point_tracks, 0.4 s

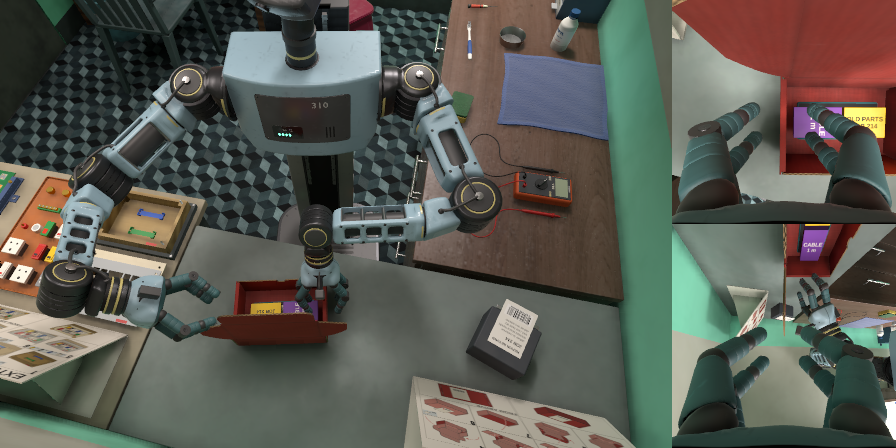R -231 153 752, 84 25 49, -3 -87 49, 34, tips 18 -25 131, 19 25 131, -19 25 131, -19 -25 131. L -29 179 955, 4 79 61, -100 4 1, 48, tips 18 32 131, 19 -33 131, -19 -33 132, -19 33 132. Base. Camera 1834, -3 -47 -88
0: (134.3, 298.0, 0.693)
1: (204.2, 323.6, 0.739)
2: (207.8, 294.3, 0.765)
3: (0.018, -0.025, 0.131)
4: (0.019, 0.025, 0.131)
5: (-0.019, 0.025, 0.131)
6: (-0.019, -0.025, 0.131)
10: (318.7, 263.3, 0.882)
11: (307.2, 302.6, 0.955)
12: (337.1, 301.3, 0.955)
13: (0.018, 0.032, 0.131)
14: (0.019, -0.033, 0.131)
15: (-0.019, -0.033, 0.132)
16: (-0.019, 0.033, 0.132)
base: (0.000, 0.000, 0.000)

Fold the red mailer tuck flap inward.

0: (170.5, 300.8, 0.724)
1: (235.2, 326.4, 0.768)
2: (237.9, 298.1, 0.796)
5: (-0.019, 0.026, 0.131)
10: (320.1, 271.8, 0.924)
11: (312.7, 308.6, 0.997)
12: (333.8, 307.7, 0.997)
13: (0.018, 0.022, 0.131)
14: (0.019, -0.023, 0.131)
15: (-0.019, -0.022, 0.132)
16: (-0.019, 0.022, 0.132)
